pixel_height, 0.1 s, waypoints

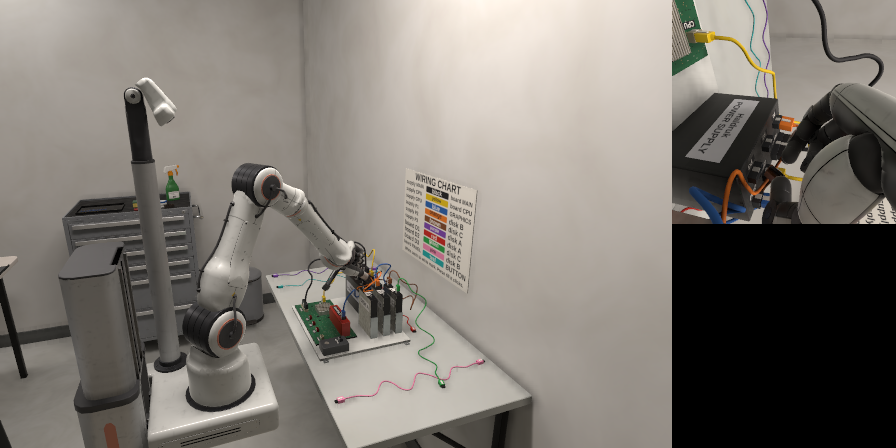R 103 648 1462, 69 61 38, -44 -6 90, 7, tips 25 46 154, 25 87 156, 9 62 104, -14 57 93, -30 56 84. Base. Camera 814, 0 29 96, 100 1 0

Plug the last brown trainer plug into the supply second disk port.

R363273167499498512502t500498500i500502500m500500501r500500501l500500501 B499500500
